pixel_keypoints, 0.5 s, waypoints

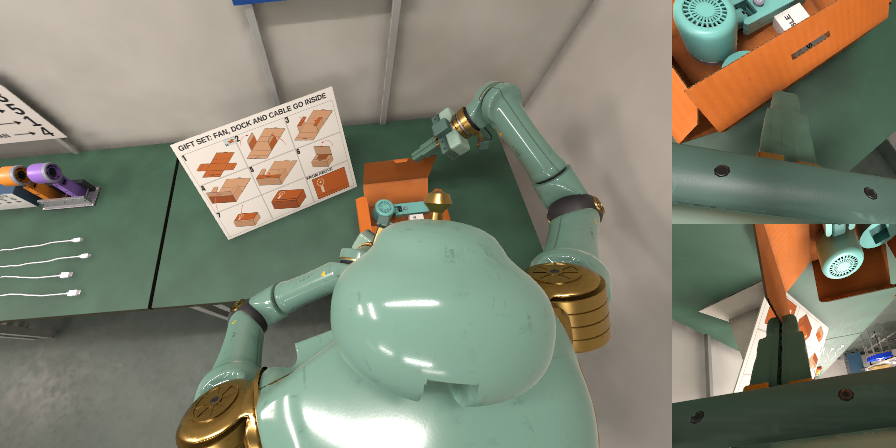R 213 -177 780, -62 40 67, 10 89 -44, 1. L 146 49 774, 50 -17 85, 75 58 -32, 0. Base. Camera 804, -6 -43 -90

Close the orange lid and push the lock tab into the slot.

R608324598573374573577383545 L537545504558530504552523504 B500500500
